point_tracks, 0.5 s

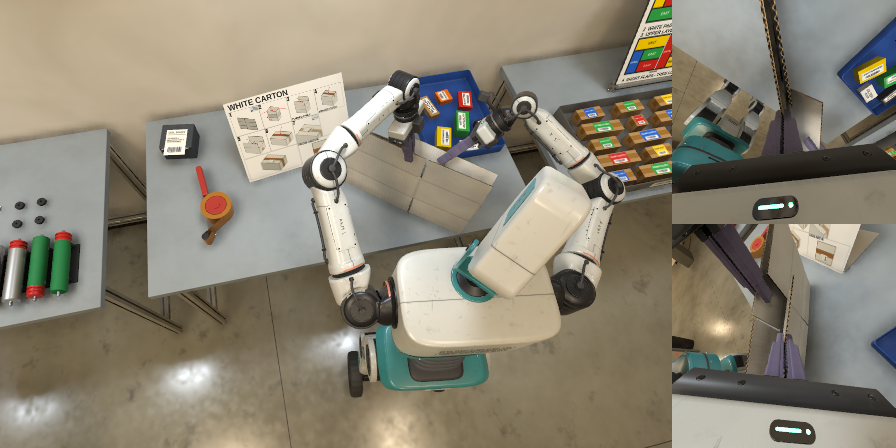R 323 -195 1170, -65 45 61, 42 -45 79, 3. L 219 -201 1156, 22 52 83, 49 -79 37, 3. Base. Camera 1264, 1 -42 -91
0: (477.0, 135.0, 1.097)
1: (441.3, 159.5, 1.161)
2: (442.8, 157.1, 1.179)
10: (406.0, 126.2, 1.057)
11: (410.2, 152.7, 1.160)
12: (407.0, 158.2, 1.152)
base: (0.000, 0.000, 0.000)

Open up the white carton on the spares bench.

0: (479.1, 121.5, 1.116)
1: (442.9, 144.3, 1.183)
2: (444.6, 142.6, 1.199)
10: (393.1, 153.7, 1.023)
11: (403.3, 172.1, 1.129)
12: (399.6, 177.8, 1.126)
